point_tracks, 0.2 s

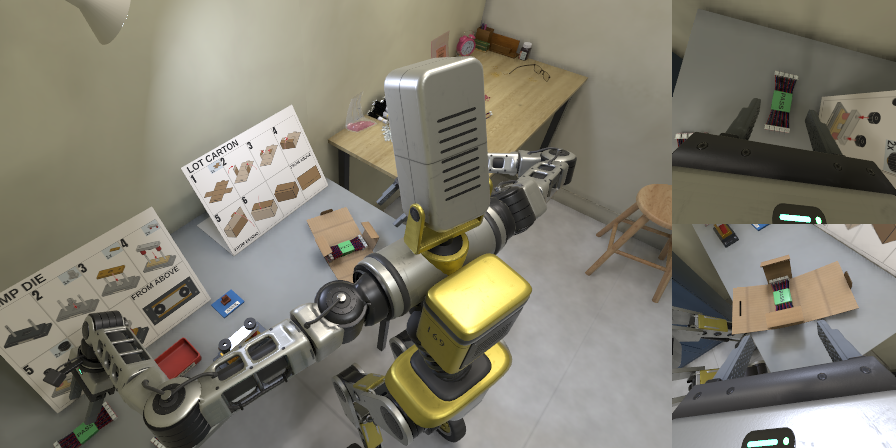R 157 -36 1226, -69 67 27, -41 -67 62, 88. L -533 383 877, -39 86 32, -73 -50 47, 64. Base. Camera 991, -1 -68 -74
0: (418.5, 182.2, 1.194)
1: (397.6, 222.9, 1.192)
2: (379.5, 199.1, 1.259)
10: (93.8, 361.1, 0.839)
11: (73.6, 390.7, 0.897)
12: (91.1, 418.6, 0.857)
base: (0.000, 0.000, 0.000)

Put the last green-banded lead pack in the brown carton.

0: (418.5, 182.2, 1.194)
1: (397.6, 222.9, 1.192)
2: (379.5, 199.1, 1.260)
10: (88.8, 363.8, 0.836)
11: (68.4, 395.2, 0.891)
12: (87.3, 422.1, 0.853)
